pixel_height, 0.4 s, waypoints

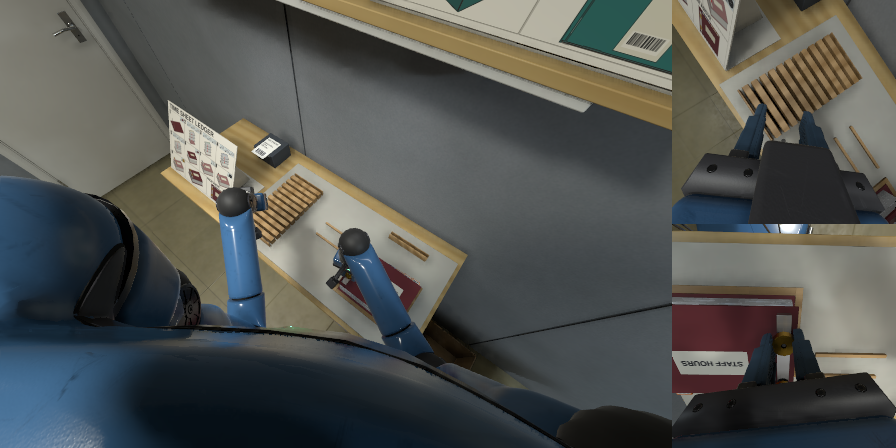R 44 776 269, 0 100 0, -89 0 45, 25. L -254 666 464, -8 82 57, 99 0 14, 44. Base. Head 17 60. Camera 886, 0 86 50, 100 0 0

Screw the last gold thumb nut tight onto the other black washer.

R349273110500512500475 L256203220 B500500500
